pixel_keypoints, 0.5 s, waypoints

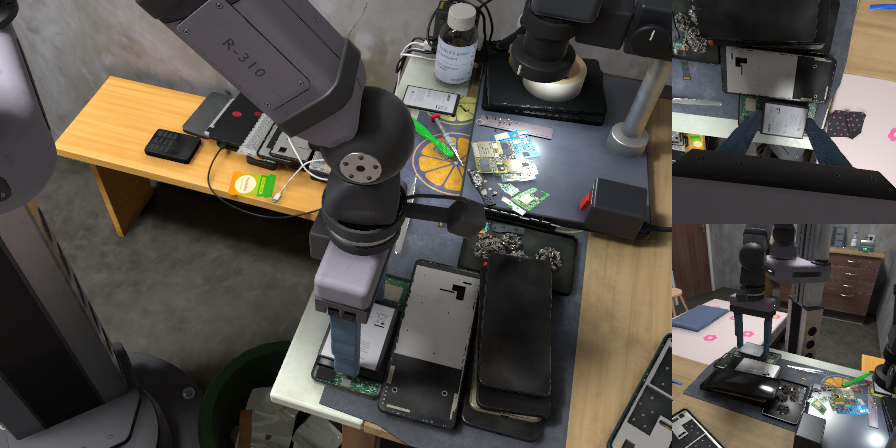R 25 106 714, 1 62 78, -31 74 -59, 82. Camera 656, 0 -63 -78

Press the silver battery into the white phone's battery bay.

R527555513538604507513712515
